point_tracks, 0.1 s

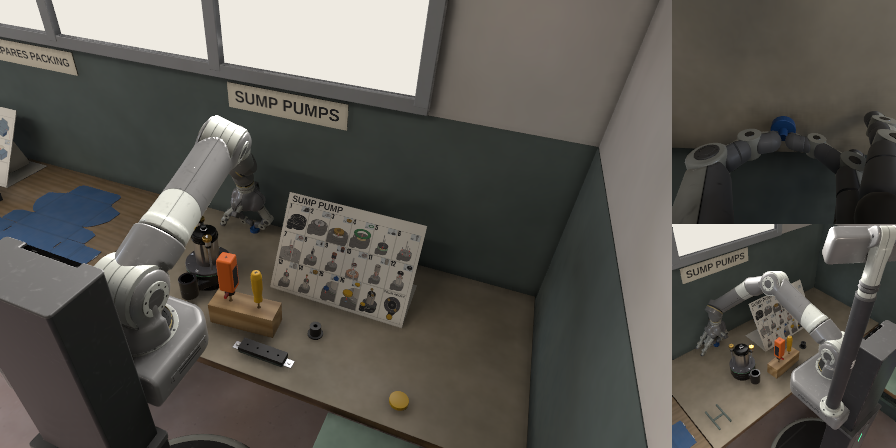R -291 4 1671, 3 70 72, -93 -25 27, 4, tips 0 -16 158, 30 109 169, 0 12 160, -30 104 173. Base. Camera 1029, 4 -81 -59
0: (247.9, 199.3, 1.585)
1: (256.3, 224.9, 1.668)
2: (250.2, 223.2, 1.675)
3: (0.000, -0.016, 0.158)
4: (0.030, 0.109, 0.169)
5: (0.000, 0.012, 0.160)
6: (-0.030, 0.104, 0.173)
base: (0.000, 0.000, 0.000)

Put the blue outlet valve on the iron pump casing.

0: (247.6, 197.9, 1.580)
1: (255.5, 223.4, 1.664)
2: (250.5, 222.0, 1.669)
3: (0.000, -0.011, 0.155)
4: (0.030, 0.101, 0.174)
5: (0.000, 0.004, 0.156)
6: (-0.030, 0.109, 0.169)
